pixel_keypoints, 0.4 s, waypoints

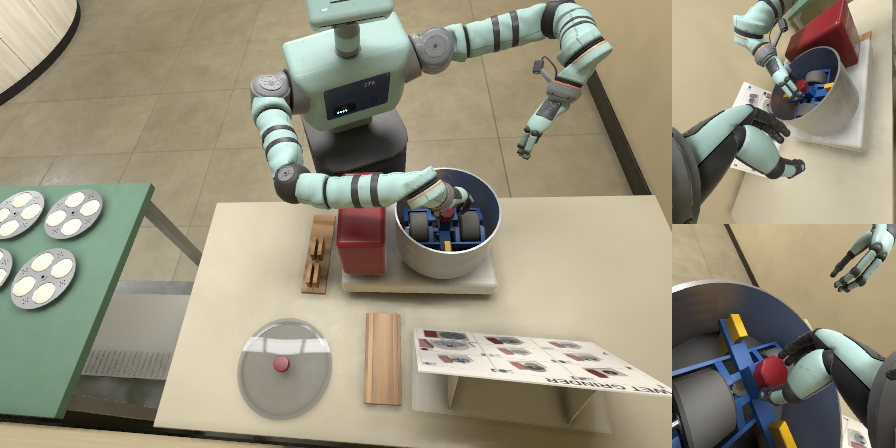R 275 -27 893, 13 52 84, 91 -40 11, 46, tips 14 9 105, 18 67 106, 3 67 105. L 441 -177 845, 18 55 82, 67 -68 31, 37, tips 13 -14 104, 18 -64 105, 3 -64 106. Base. Camera 985, -13 -52 -84

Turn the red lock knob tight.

R610419523591476520617457521t499497500i500505499m500505500 L706319500698371501684395499t500500500i500500500m500501500 B500500500
